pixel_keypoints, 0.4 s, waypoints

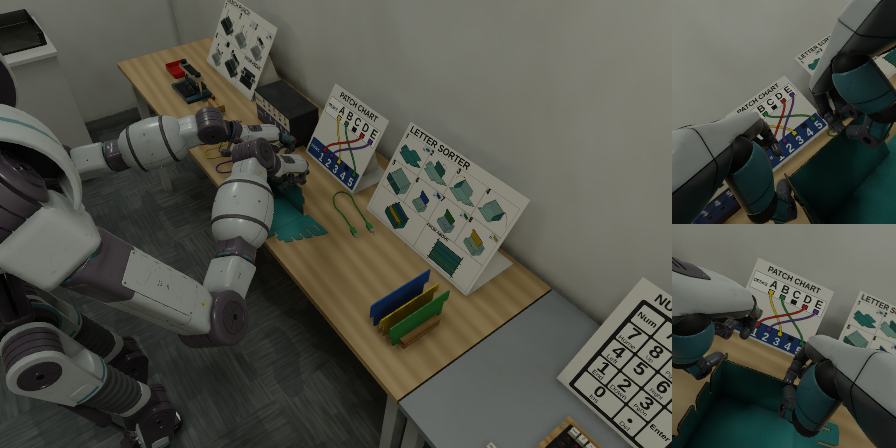R -137 -111 1487, -5 57 82, 85 -41 34, 0, tips 23 54 129, 27 73 134, 9 56 79. L -177 -205 1562, 34 55 76, -86 52 0, 24, tips 22 -28 133, 25 -89 135, 8 -55 93. Base. Camera 1052, 0 -71 -70

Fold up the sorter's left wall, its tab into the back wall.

R453404500450448499458442501t500499500i500501500m500499501 L426363503439405503447398503t502488500i500507500m500500500 B500500500
